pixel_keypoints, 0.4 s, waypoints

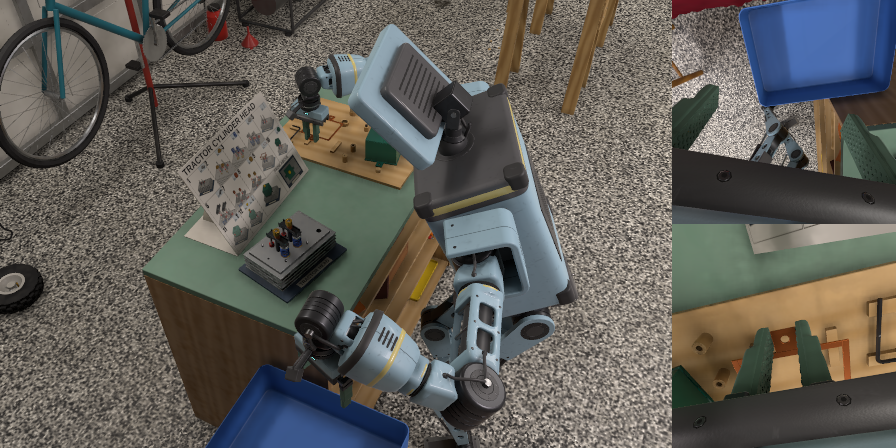R -78 -282 2150, 3 71 70, -88 -31 35, 21. L -21 310 1311, 4 71 70, -66 -51 55, 110. Base. Camera 1399, -4 -71 -70

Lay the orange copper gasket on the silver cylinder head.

R467307452474357455466353454 L485680500 B500500500
